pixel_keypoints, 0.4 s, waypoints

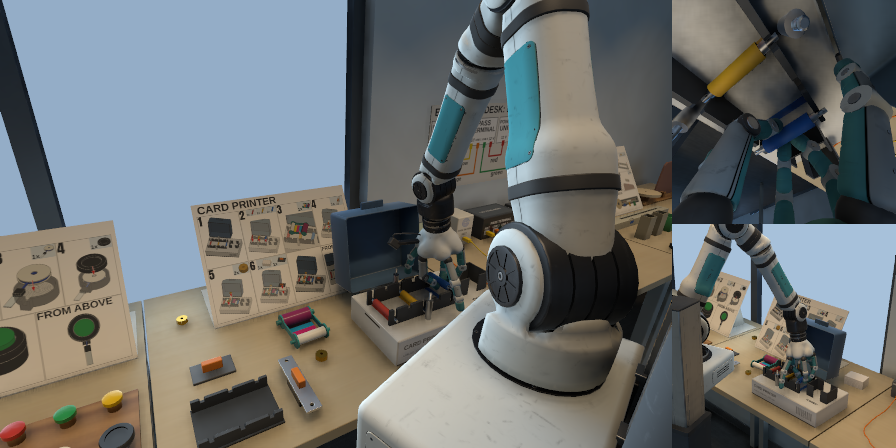R 250 135 888, 19 86 46, 86 -38 34, 15, tips 0 -16 147, 89 -29 145, 10 12 146, -9 13 146, -90 -29 145. Base. Camera 567, 1 -93 -37

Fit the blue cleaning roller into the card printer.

R599533508600597511606592505t500509495i500500500m498492496r500494497l500500500
